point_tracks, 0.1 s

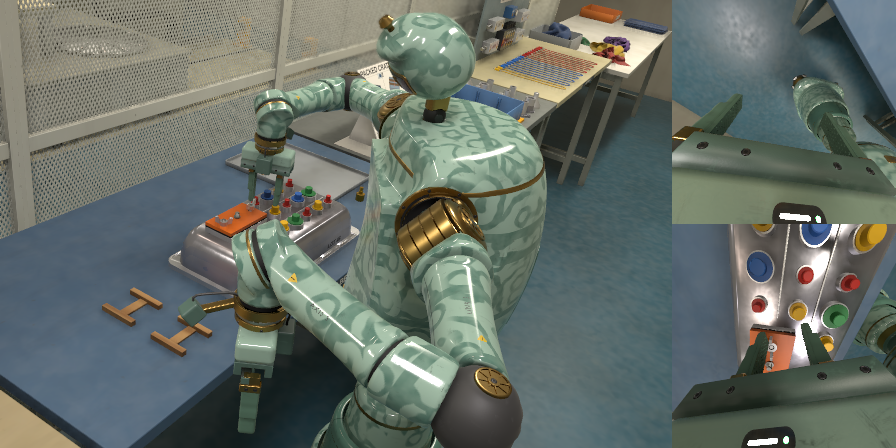R -164 -61 1508, -15 86 48, 97 21 -8, 47. L -111 220 877, -15 86 48, -1 -49 87, 110. Base. Camera 839, 15 -86 -48
0: (268.3, 147.9, 1.450)
1: (249.1, 193.3, 1.510)
2: (277.3, 199.3, 1.505)
10: (259.2, 316.4, 0.819)
11: (255.7, 356.0, 0.934)
12: (245.6, 425.5, 0.820)
base: (0.000, 0.000, 0.000)

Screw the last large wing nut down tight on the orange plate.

0: (274.5, 149.6, 1.447)
1: (255.4, 195.6, 1.506)
2: (283.9, 200.4, 1.504)
10: (259.5, 316.5, 0.819)
11: (256.0, 356.1, 0.933)
12: (245.9, 425.6, 0.820)
